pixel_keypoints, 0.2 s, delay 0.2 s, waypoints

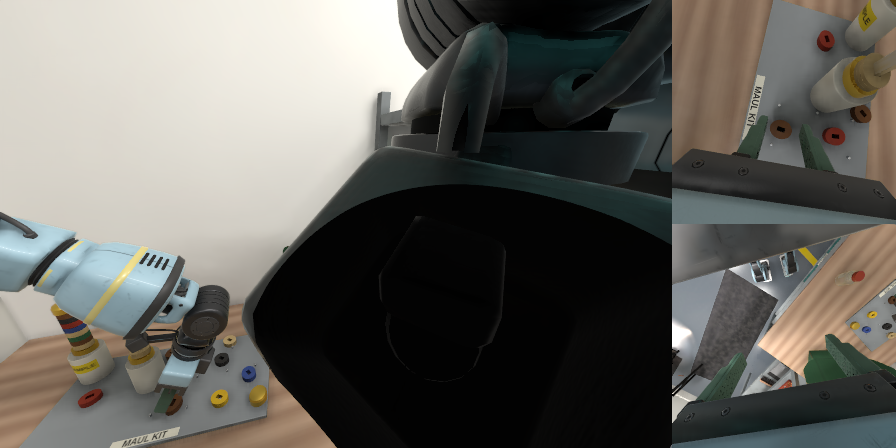R 56 110 133, 0 94 34, -93 -12 34, 110. L -334 334 448, -49 85 21, -21 -34 92, 45. Base. Camera 522, 0 -94 -34

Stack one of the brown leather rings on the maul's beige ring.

L356683505341726503327775504
